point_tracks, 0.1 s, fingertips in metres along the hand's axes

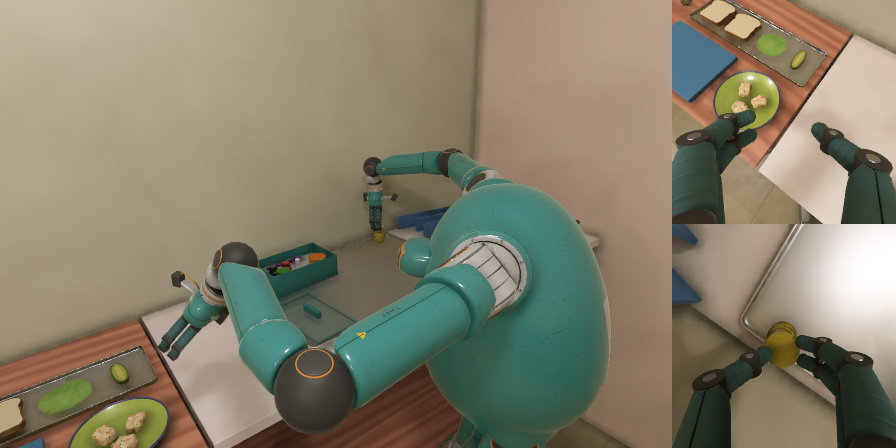R 162 2 1704, 12 89 44, -25 45 -85, 25, tips 0 -22 145, 12 20 146, -12 21 146. L -295 222 863, -54 67 51, 36 -36 86, 60, tips 0 39 146, 12 -39 147, -12 -38 147. Base. Camera 689, -6 -93 -35
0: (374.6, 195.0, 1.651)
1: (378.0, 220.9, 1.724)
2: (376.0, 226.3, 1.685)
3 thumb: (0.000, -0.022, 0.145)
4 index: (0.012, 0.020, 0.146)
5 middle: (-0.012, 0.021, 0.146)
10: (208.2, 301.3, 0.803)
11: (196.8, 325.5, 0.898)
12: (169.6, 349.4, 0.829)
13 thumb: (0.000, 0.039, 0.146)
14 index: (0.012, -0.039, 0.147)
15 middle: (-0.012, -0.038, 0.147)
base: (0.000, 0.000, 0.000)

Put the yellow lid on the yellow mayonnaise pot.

0: (374.9, 197.7, 1.645)
1: (378.3, 222.8, 1.719)
2: (377.0, 227.0, 1.695)
3 thumb: (0.000, -0.012, 0.141)
4 index: (0.012, 0.015, 0.144)
5 middle: (-0.012, 0.015, 0.144)
10: (208.2, 301.4, 0.803)
11: (196.9, 325.5, 0.898)
12: (169.6, 349.5, 0.829)
13 thumb: (0.000, 0.040, 0.146)
14 index: (0.012, -0.038, 0.147)
